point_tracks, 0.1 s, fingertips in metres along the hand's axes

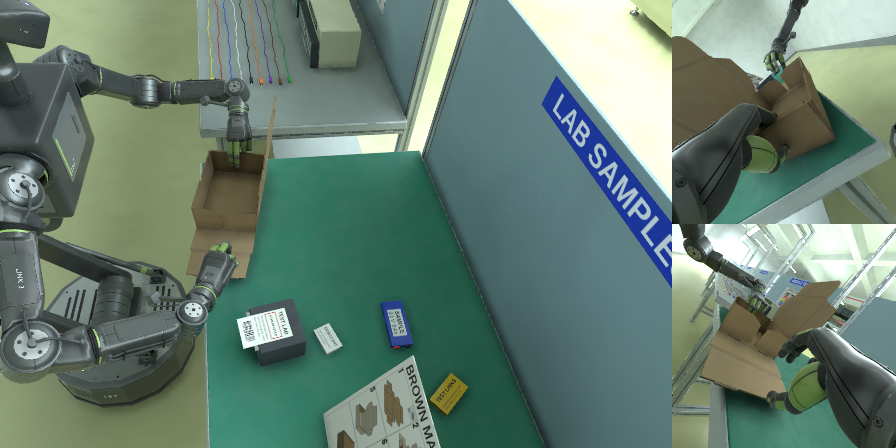R -289 102 1245, 7 2 100, 23 -97 0, 52, tips 15 14 124, 24 80 126, 6 80 126, -10 40 66, -21 39 59. L -314 -195 1532, -3 90 43, -14 -43 89, 3, tips 13 -50 120, 23 -67 124, 7 -68 126, -10 -43 55, -22 -41 51. Base. Camera 1117, 10 -63 -77
0: (205.0, 266.6, 1.125)
1: (217.6, 277.0, 1.245)
2: (224.1, 249.4, 1.245)
3 thumb: (0.015, 0.014, 0.124)
4 index: (0.024, 0.080, 0.126)
5 middle: (0.006, 0.080, 0.126)
6 ring: (-0.010, 0.040, 0.066)
7 little: (-0.021, 0.039, 0.059)
10: (231.9, 122.2, 1.480)
11: (234.3, 159.1, 1.542)
12: (234.0, 161.4, 1.522)
13 thumb: (0.013, -0.050, 0.120)
14 index: (0.023, -0.067, 0.124)
15 middle: (0.007, -0.068, 0.126)
16 ring: (-0.010, -0.043, 0.055)
17 little: (-0.022, -0.041, 0.051)
base: (0.000, 0.000, 0.000)

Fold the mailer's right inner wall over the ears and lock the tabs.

0: (194.1, 271.2, 1.119)
1: (209.5, 279.8, 1.239)
2: (216.5, 252.4, 1.237)
4 index: (0.024, 0.081, 0.126)
5 middle: (0.006, 0.081, 0.125)
10: (231.8, 125.0, 1.489)
11: (233.6, 161.8, 1.550)
12: (233.3, 163.9, 1.532)
13 thumb: (0.021, -0.079, 0.101)
14 index: (0.021, -0.048, 0.118)
15 middle: (0.005, -0.046, 0.115)
16 ring: (-0.010, -0.043, 0.056)
17 little: (-0.021, -0.041, 0.052)
